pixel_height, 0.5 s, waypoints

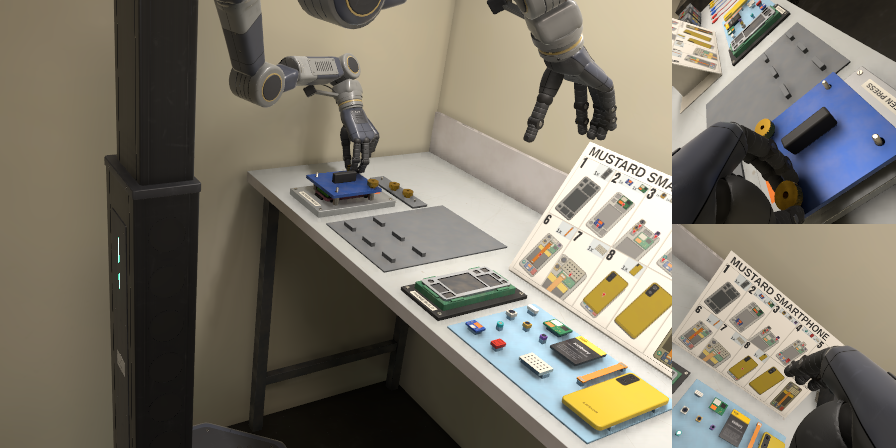R 360 298 1040, 0 100 0, 86 0 52, 96, tips 15 -12 123, 21 106 124, 4 106 125, -13 107 122, -28 104 102. L 102 621 1678, 1 100 0, -49 0 87, 17, tips 15 -31 124, 23 -63 125, 7 -63 125, -10 -42 56, -22 -42 51. Base. Camera 679, 4 42 91, 99 -10 0

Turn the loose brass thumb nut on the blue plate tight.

R558130381500500500500 L351166057500624501483t501469487i498514495m499514494r500499499l501500500 B500500500
